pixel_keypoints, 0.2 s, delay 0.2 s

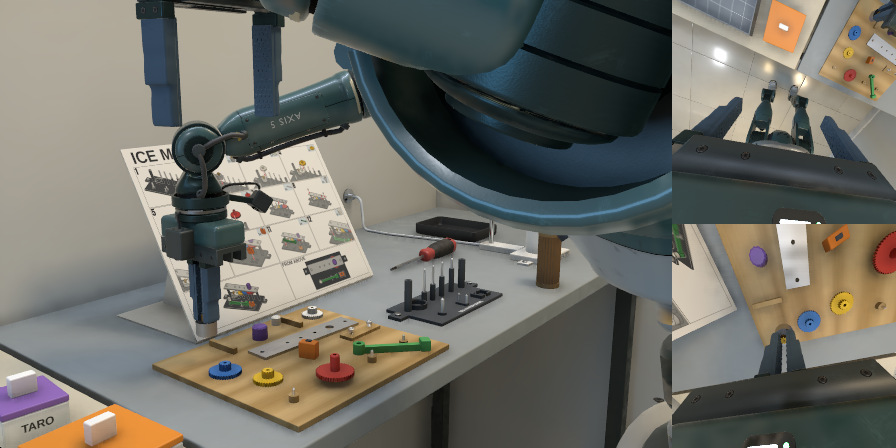R -165 111 909, 1 98 21, 75 13 -65, 8. L -89 -92 557, 1 98 21, 51 -19 84, 110. Base. Camera 1226, -1 -98 -21

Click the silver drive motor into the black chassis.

R403442527401575523411580529 L378109500 B500500500
